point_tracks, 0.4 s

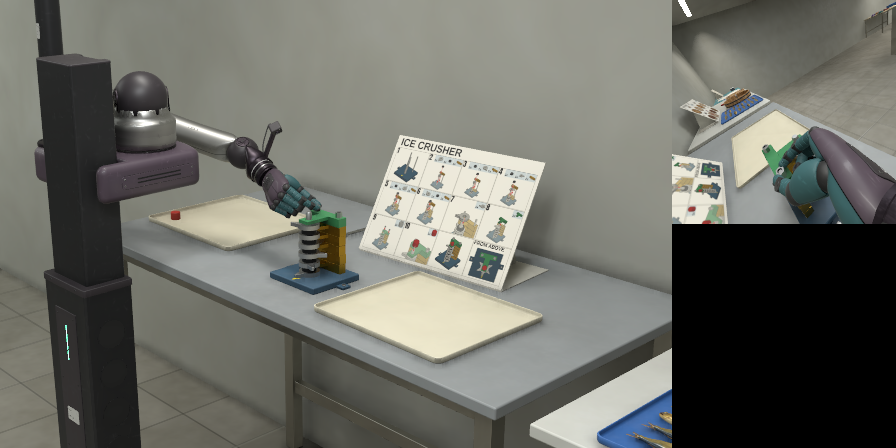R -47 -42 2336, 86 51 6, -11 30 -95, 1, tips 15 36 124, 16 61 125, 7 44 73, -10 40 65, -21 39 59. Base. Camera 813, 0 -95 -30
0: (268.7, 177.6, 2.328)
1: (314.9, 203.1, 2.346)
2: (313.7, 205.8, 2.325)
3: (0.015, 0.036, 0.124)
4: (0.016, 0.061, 0.125)
5: (0.007, 0.044, 0.073)
6: (-0.010, 0.040, 0.065)
7: (-0.021, 0.039, 0.059)
base: (0.000, 0.000, 0.000)

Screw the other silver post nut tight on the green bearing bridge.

0: (270.7, 175.9, 2.345)
1: (315.7, 203.4, 2.345)
2: (313.2, 205.8, 2.327)
3: (0.019, 0.065, 0.109)
4: (0.021, 0.033, 0.111)
5: (0.007, 0.044, 0.071)
6: (-0.010, 0.040, 0.063)
7: (-0.021, 0.039, 0.056)
